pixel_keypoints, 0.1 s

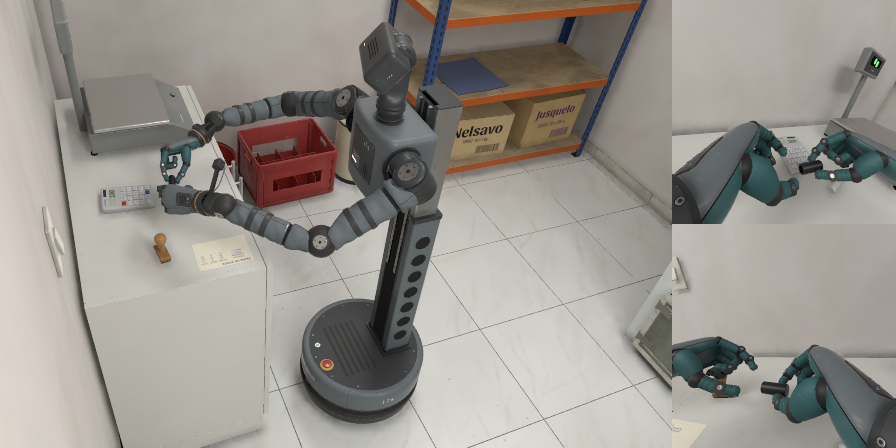R -460 -129 1722, -8 98 -16, -89 -15 -43, 5, tips 15 33 124, 16 61 125, 6 45 62, -10 42 56, -22 42 50. L -441 -91 1661, -35 -12 93, 93 7 36, 22, tips 15 -21 124, 15 -72 125, 6 -43 75, -10 -40 67, -21 -39 60. Camera 2011, 9 -74 -66

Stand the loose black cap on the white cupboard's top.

R342369500340432499334429501t501512496i502488496m500500500r500499501l500500500 L343453505347449505329446504t500500500i500500500m500500500r500501500l500500500
